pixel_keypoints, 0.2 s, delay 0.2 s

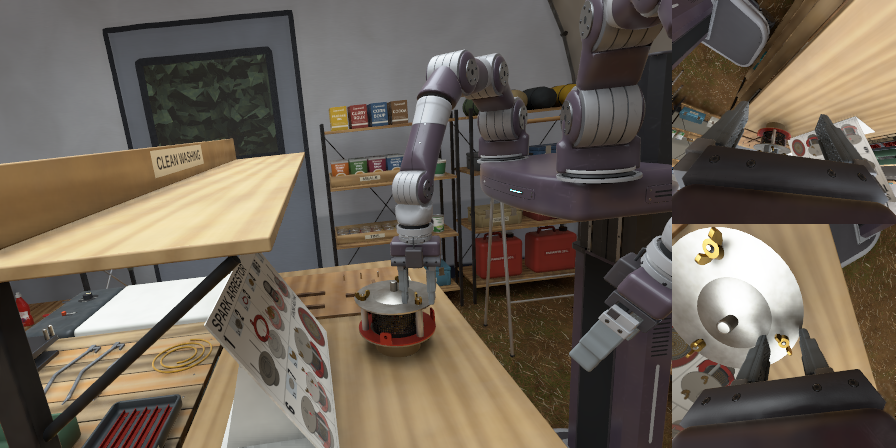R 168 148 814, 10 97 24, 96 -2 -29, 42. L 350 151 515, -17 77 61, -83 22 -51, 94. Base. Camera 1271, -10 -97 -23

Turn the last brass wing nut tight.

R578522501576605493585606508 L830577500 B500500500
